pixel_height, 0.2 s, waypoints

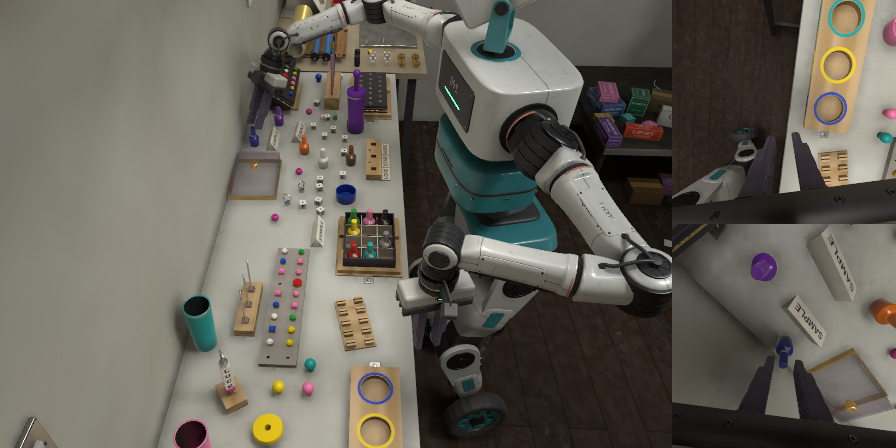R -250 951 1467, -32 91 -27, 65 0 -76, 30. L 174 906 637, 0 100 0, -98 0 -22, 25. Base. Camera 1029, 0 69 73, 100 0 0

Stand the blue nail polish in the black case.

R253127063500500500500 L425338123
